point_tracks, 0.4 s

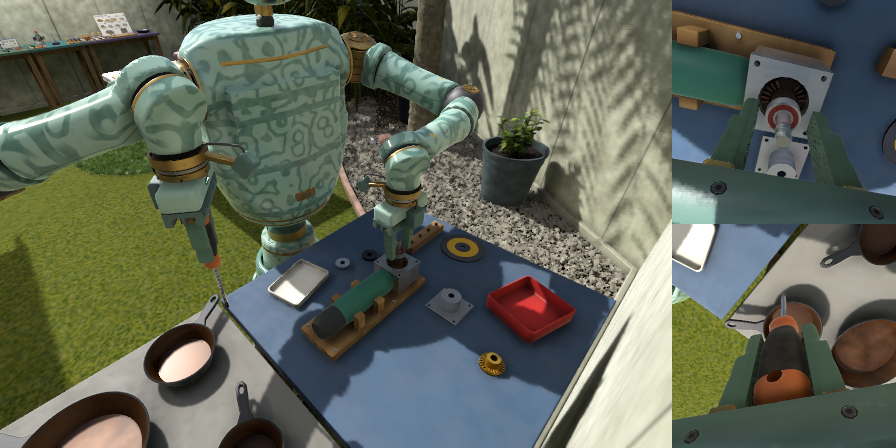R -189 32 510, 3 82 58, 13 57 -81, 30. L 132 51 739, 5 81 58, 74 -42 53, 41. Base. Camera 585, -5 -81 -58
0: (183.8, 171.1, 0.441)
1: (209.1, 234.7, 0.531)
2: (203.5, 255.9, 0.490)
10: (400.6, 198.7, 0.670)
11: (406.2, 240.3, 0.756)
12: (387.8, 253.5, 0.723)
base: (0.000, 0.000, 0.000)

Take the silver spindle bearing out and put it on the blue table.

0: (183.8, 170.9, 0.441)
1: (207.5, 240.5, 0.519)
2: (205.3, 248.9, 0.502)
10: (400.1, 200.5, 0.672)
11: (399.9, 246.1, 0.747)
12: (393.6, 250.6, 0.736)
